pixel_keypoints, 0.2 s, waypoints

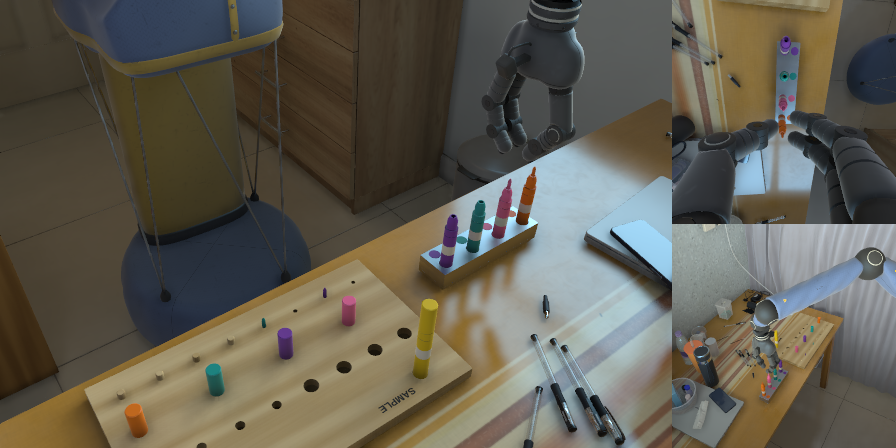R 262 -115 905, -1 74 67, -58 -55 61, 12, tips 0 -18 177, 15 17 178, -15 16 178. Base. Camera 686, 0 -77 -64

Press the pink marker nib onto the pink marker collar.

R702261500691384501676369498t500499500i500500500m500500500 B500500500
